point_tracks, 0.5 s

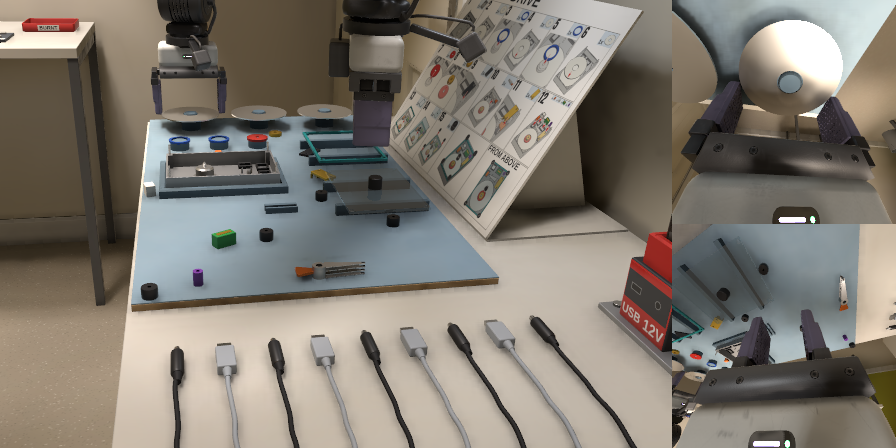R 38 -105 772, -3 92 40, -2 40 -92, 41. L -250 -205 1209, -4 92 40, -98 5 -21, 94. Base. Camera 347, 3 -92 -40
0: (376.1, 13.8, 0.725)
1: (369.2, 119.8, 0.800)
2: (370.6, 134.9, 0.745)
10: (186.0, 31.9, 1.161)
11: (155.1, 104.1, 1.197)
12: (222.9, 103.1, 1.221)
base: (0.000, 0.000, 0.000)

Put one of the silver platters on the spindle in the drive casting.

0: (376.1, 14.0, 0.725)
1: (369.2, 119.9, 0.801)
2: (370.6, 135.1, 0.745)
10: (185.7, 32.2, 1.158)
11: (160.5, 104.5, 1.196)
12: (217.1, 103.6, 1.216)
